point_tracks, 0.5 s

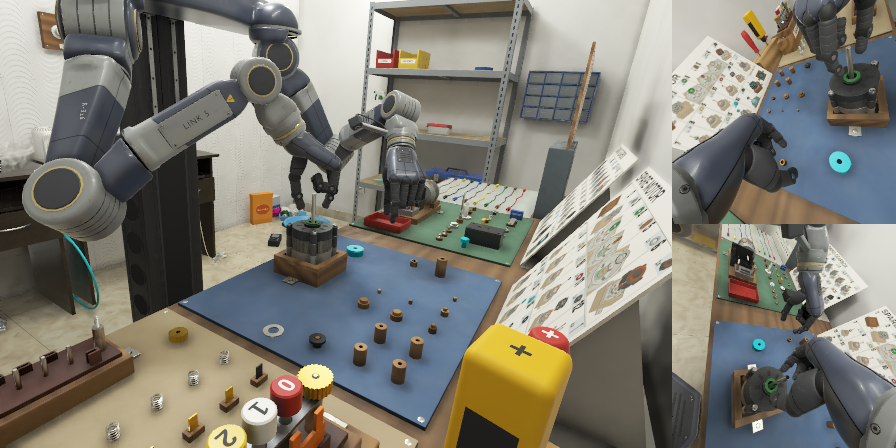R -42 -41 720, -9 92 38, 92 -7 38, 20, tips 15 22 124, 15 72 126, 7 44 73, -10 41 65, -22 40 58. L 114 -24 811, -12 94 32, -10 -34 94, 21, tips 15 -22 125, 15 -72 126, 6 -43 74, -10 -40 66, -21 -39 59. Base. Camera 332, 6 -95 -32
0: (317.2, 136.6, 0.675)
1: (302.5, 201.5, 0.712)
2: (322.9, 200.5, 0.727)
3: (0.015, 0.022, 0.124)
4: (0.015, 0.072, 0.126)
5: (0.007, 0.044, 0.073)
6: (-0.010, 0.041, 0.065)
7: (-0.022, 0.040, 0.058)
10: (399.1, 155.3, 0.773)
11: (386.9, 208.8, 0.830)
12: (391.3, 214.8, 0.792)
13: (0.015, -0.022, 0.125)
14: (0.015, -0.072, 0.126)
15: (0.006, -0.043, 0.074)
16: (-0.010, -0.040, 0.066)
17: (-0.021, -0.039, 0.059)
base: (0.000, 0.000, 0.000)

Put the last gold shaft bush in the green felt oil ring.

0: (306.1, 97.1, 0.606)
1: (290.7, 171.6, 0.641)
2: (313.7, 171.3, 0.656)
5: (0.007, 0.044, 0.074)
6: (-0.010, 0.040, 0.066)
7: (-0.022, 0.039, 0.060)
10: (427.8, 186.7, 0.765)
11: (414.8, 239.4, 0.819)
12: (414.8, 244.6, 0.789)
13: (0.015, -0.025, 0.124)
14: (0.016, -0.067, 0.125)
17: (-0.021, -0.039, 0.060)
